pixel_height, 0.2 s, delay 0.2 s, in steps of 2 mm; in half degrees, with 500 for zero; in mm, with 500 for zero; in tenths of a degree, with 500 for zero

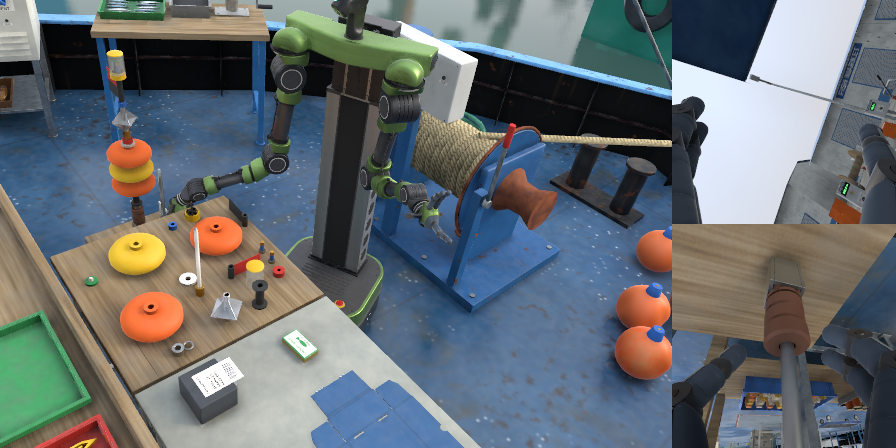R -537 1635 1887, -21 90 -38, 87 0 -50, 65, tips 0 -41 146, 12 40 146, -12 40 147. L 453 1079 1416, 25 -59 -77, 18 81 -56, 126, tips 0 75 145, 12 -74 147, -12 -74 147. Base. Camera 2178, 6 63 78, 100 -10 0

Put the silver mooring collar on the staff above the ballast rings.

R174217303500501500485t500508499i500492500m500493500 L445216550500500500500 B500500500
